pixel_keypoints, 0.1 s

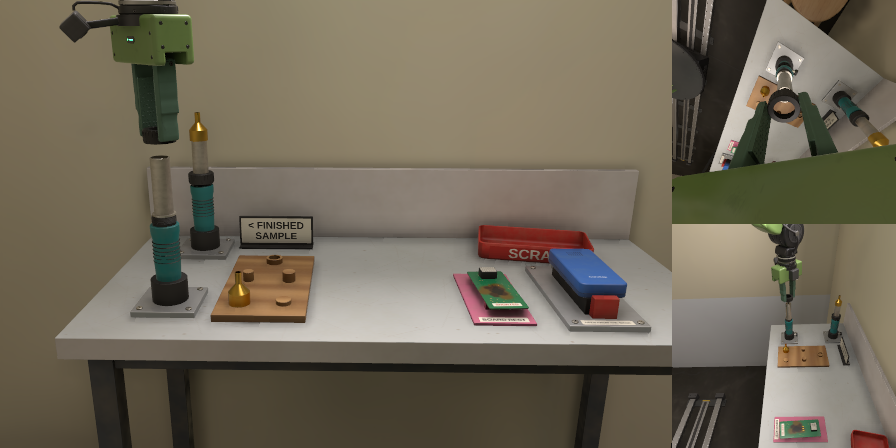R -211 -103 740, 0 95 30, -68 -22 70, 37. Camera 340, 0 -95 -30

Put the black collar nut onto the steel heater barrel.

R313219502333379506312371498
